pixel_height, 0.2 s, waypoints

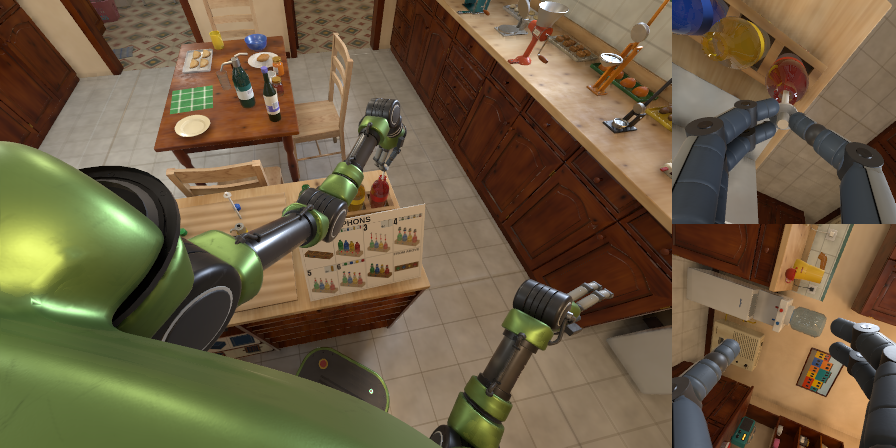R 605 634 164, 94 24 25, 12 -90 41, 80, tips 0 -49 146, 12 48 147, -12 48 147. L 174 665 663, -3 100 -4, 78 5 62, 9, tips 0 13 145, 12 -13 146, -12 -14 147. Base. Camera 934, 0 85 53, 100 0 0

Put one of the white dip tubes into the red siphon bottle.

R586304300500500500501t500501500i500501500m500501500 L383172227500500500491t500490496i500508497m500509497 B500500500
